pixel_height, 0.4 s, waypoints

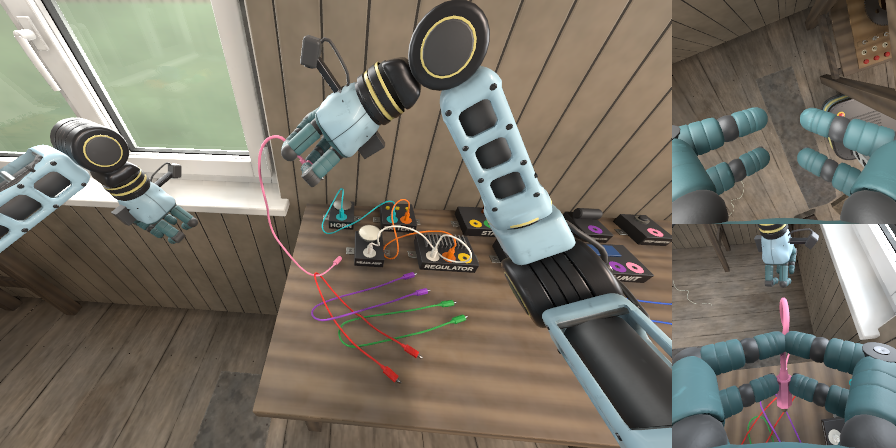R -64 178 326, -77 62 15, 18 -1 98, 0, tips 19 -5 109, 19 6 109, -19 10 106, -19 -11 106. L -338 382 381, 7 99 16, 91 0 -41, 21, tips 19 19 109, 19 -19 109, -19 -19 109, -19 19 109. Base. Camera 528, 0 68 74, 100 0 0

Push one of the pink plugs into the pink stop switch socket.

R276069466469527538500t500516483i500476472m500480480r500521480 L176234146500500500499t500500500i500500500m500500499r500500500 B500500500
